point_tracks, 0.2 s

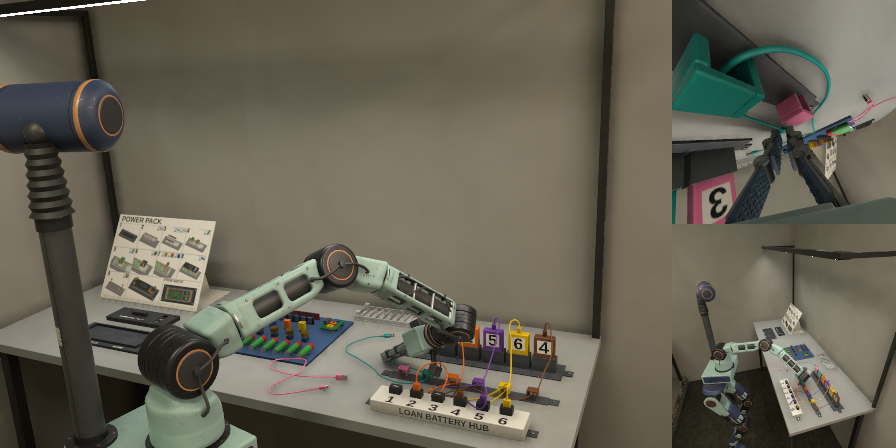R 140 337 1711, -51 41 76, -81 9 -58, 10. Base. Camera 1644, -6 -96 -26
0: (417.5, 341.3, 1.620)
1: (393.9, 352.9, 1.720)
2: (385.1, 355.2, 1.702)
base: (0.000, 0.000, 0.000)

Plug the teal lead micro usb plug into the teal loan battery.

0: (417.5, 341.5, 1.620)
1: (392.5, 353.5, 1.717)
2: (386.6, 355.1, 1.706)
